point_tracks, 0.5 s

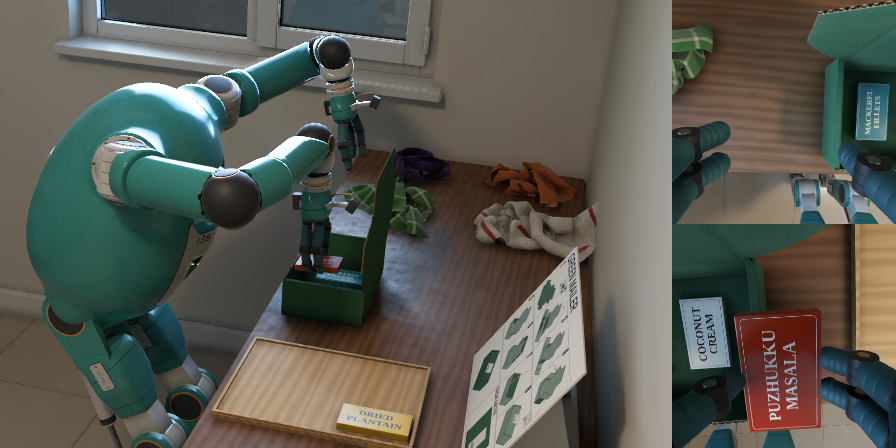R -33 68 1824, 3 93 37, -24 37 -90, 47, tips 0 -34 145, 12 30 146, -12 30 146. L 37 -150 2106, 18 92 34, -23 38 -90, 72, tips 0 45 146, 12 -43 147, -12 -44 146. Base. Camera 1787, 7 -91 -41
0: (315.7, 199.8, 1.779)
1: (322.4, 251.3, 1.854)
2: (313.4, 265.1, 1.794)
3: (0.000, -0.034, 0.145)
4: (0.012, 0.030, 0.146)
5: (-0.012, 0.030, 0.146)
10: (342.4, 103.8, 2.065)
11: (347.2, 162.4, 2.065)
12: (356.2, 149.5, 2.147)
13: (0.000, 0.045, 0.146)
14: (0.012, -0.043, 0.147)
15: (-0.012, -0.044, 0.146)
base: (0.000, 0.000, 0.000)

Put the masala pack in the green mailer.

0: (332.6, 181.5, 1.886)
1: (336.7, 231.9, 1.955)
2: (330.8, 241.8, 1.908)
3: (0.000, -0.019, 0.141)
4: (0.012, 0.020, 0.144)
5: (-0.012, 0.020, 0.144)
10: (342.3, 103.8, 2.065)
11: (347.0, 162.4, 2.065)
12: (356.1, 149.5, 2.147)
14: (0.012, -0.044, 0.146)
